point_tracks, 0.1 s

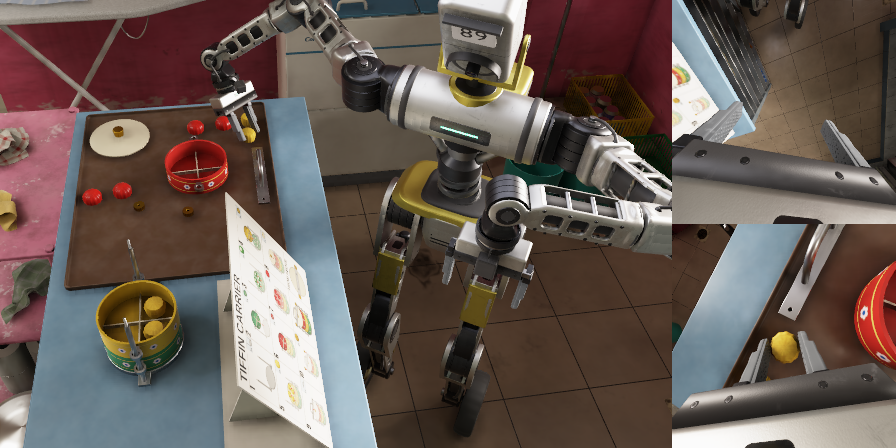R -229 -240 1812, 34 84 42, -66 53 -53, 39. L 247 108 1179, -3 69 73, 91 32 -26, 110. Base. Camera 1189, 3 -69 -73
0: (228.8, 88.7, 1.762)
1: (255.4, 126.0, 1.828)
2: (238.9, 136.4, 1.796)
10: (494.2, 239.5, 1.092)
11: (517.9, 299.9, 1.162)
12: (444.0, 274.0, 1.196)
base: (0.000, 0.000, 0.000)

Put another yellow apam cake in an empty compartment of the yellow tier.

0: (227.5, 79.2, 1.737)
1: (254.0, 117.8, 1.802)
2: (238.4, 127.4, 1.773)
10: (494.4, 239.6, 1.092)
11: (518.1, 300.0, 1.162)
12: (444.1, 274.0, 1.196)
